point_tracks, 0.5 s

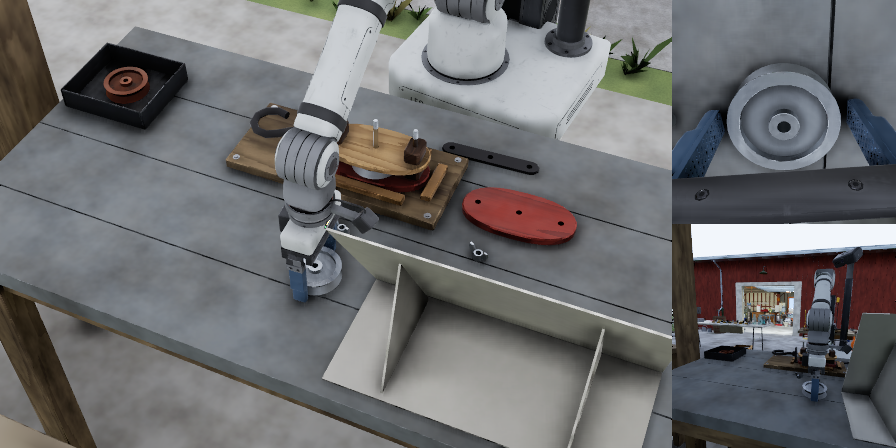R -31 65 1435, 3 68 73, -39 69 -62, 95. Base. Camera 1932, -4 -68 -73
0: (310.0, 211.3, 1.346)
1: (329.1, 239.8, 1.470)
2: (298.2, 295.1, 1.399)
base: (0.000, 0.000, 0.000)

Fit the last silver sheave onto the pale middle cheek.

0: (309.5, 207.6, 1.341)
1: (325.1, 243.0, 1.456)
2: (301.7, 284.8, 1.402)
